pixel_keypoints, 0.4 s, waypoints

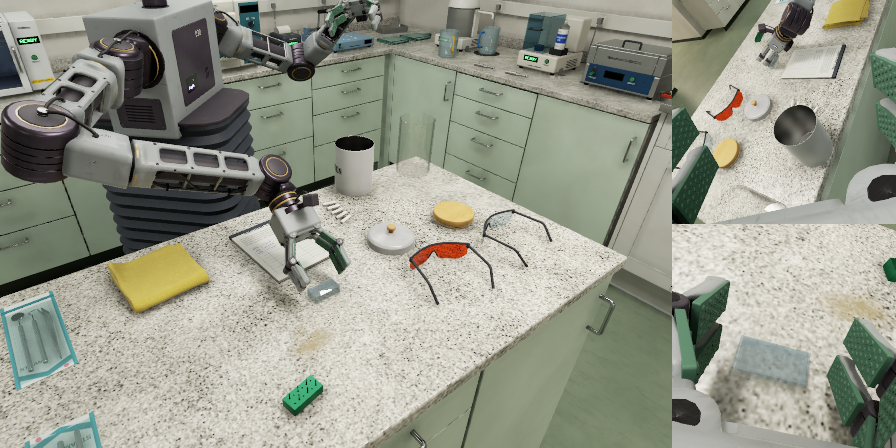R -26 95 874, 49 83 -28, -81 31 -49, 82. L 39 -541 1229, -24 82 -52, -93 -2 38, 112. Camera 608, 0 -84 -54

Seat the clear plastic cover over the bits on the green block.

R459506506508568507466598507 L522167500491208500536198500
